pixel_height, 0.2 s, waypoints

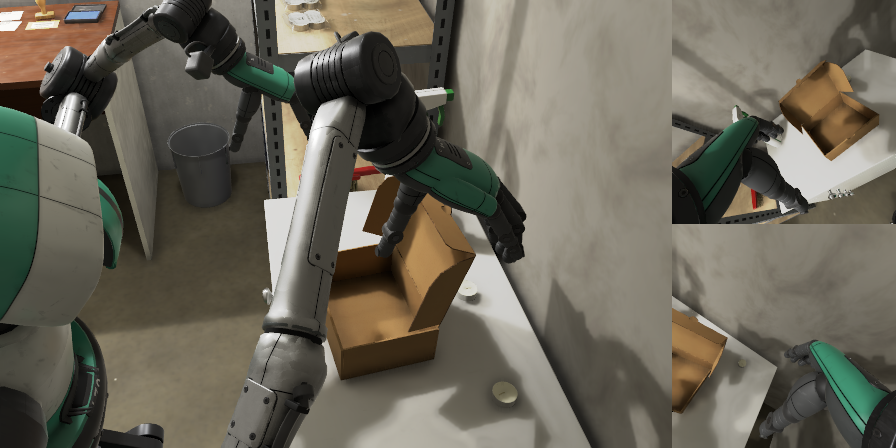R 108 415 448, -1 100 0, 99 1 15, 96, tips 15 -12 123, 21 106 124, 4 106 125, -13 107 122, -28 104 102. L -88 500 755, -1 100 0, -99 -1 -15, 96, tips 15 12 123, 21 -106 124, 4 -106 125, -13 -107 122, -28 -104 102. Camera 795, 0 66 75, 100 0 0

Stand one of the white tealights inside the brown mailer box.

R439258357500500499500 L275154270500500499500
